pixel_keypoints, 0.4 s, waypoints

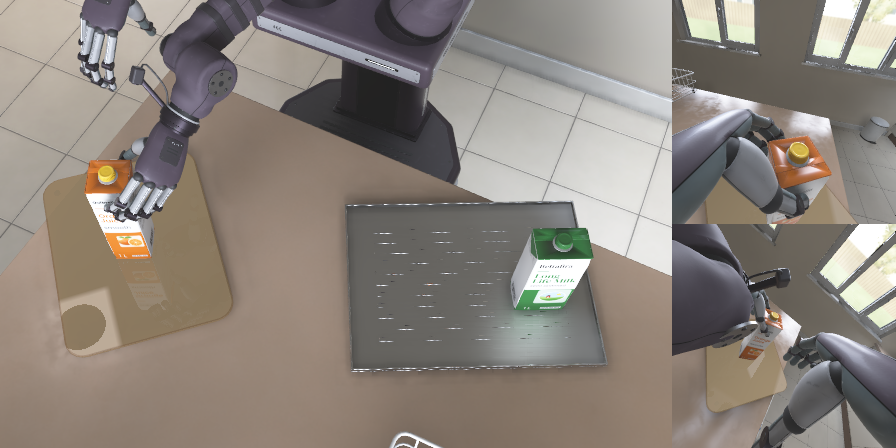R -353 -288 1376, -1 51 86, -43 77 -47, 114, tips 15 -24 137, 21 109 141, 4 109 141, -13 110 136, -28 111 118. L -364 -63 1329, -69 39 61, -2 -85 52, 70, tips 16 0 140, 21 -84 141, 4 -84 141, -13 -80 136, -27 -81 121. Camera 1316, 1 -52 -86

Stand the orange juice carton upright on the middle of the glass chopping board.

R279171500316210500273289500 L341370472304371483295473464t500524497i500475500m500475500r500469500l499469497
